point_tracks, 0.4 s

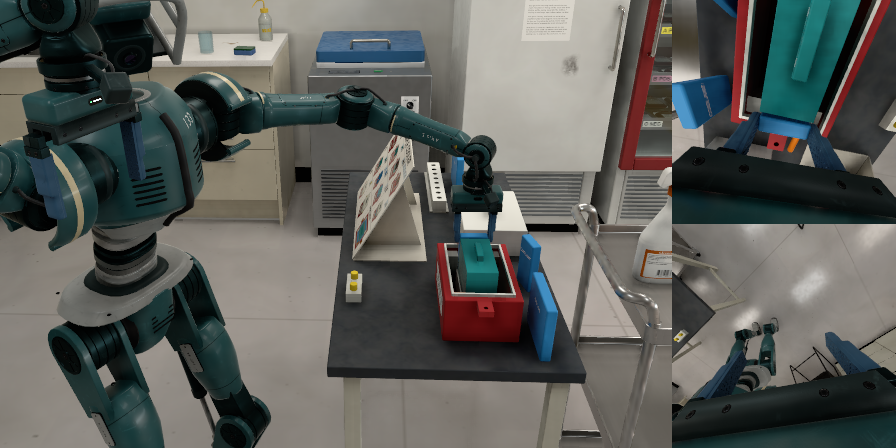R -276 -43 767, 2 89 46, -50 41 -76, 110. L 320 28 1539, 3 89 46, -100 0 7, 65. Base. Camera 880, -2 -89 -46
0: (76.5, 84.5, 0.712)
1: (138.0, 167.0, 0.817)
2: (50.9, 208.2, 0.718)
10: (476.2, 187.9, 1.483)
11: (454.2, 234.8, 1.542)
12: (491.0, 235.0, 1.536)
base: (0.000, 0.000, 0.000)

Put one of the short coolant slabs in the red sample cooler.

0: (76.5, 84.7, 0.712)
1: (138.1, 167.2, 0.817)
2: (50.9, 208.4, 0.718)
10: (476.2, 187.4, 1.483)
11: (451.9, 234.4, 1.541)
12: (493.5, 234.6, 1.535)
